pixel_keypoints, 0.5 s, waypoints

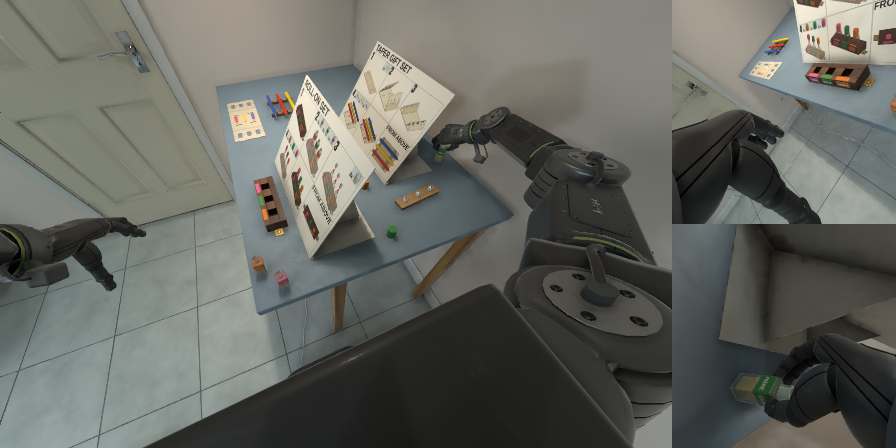R 371 -263 773, 24 5 97, -92 -32 24, 21, tips 13 23 105, 20 57 105, 6 57 105, -8 35 47, -18 35 43. L -364 57 386, 0 58 82, 5 82 -58, 81, tips 13 10 103, 18 -89 104, 3 -90 105, -11 -90 102, -24 -88 86. Base. Camera 540, 0 -58 -82

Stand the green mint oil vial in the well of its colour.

R614363503613388501598383505t500493500i500506500m500507500r500500503l500498502 L219483503
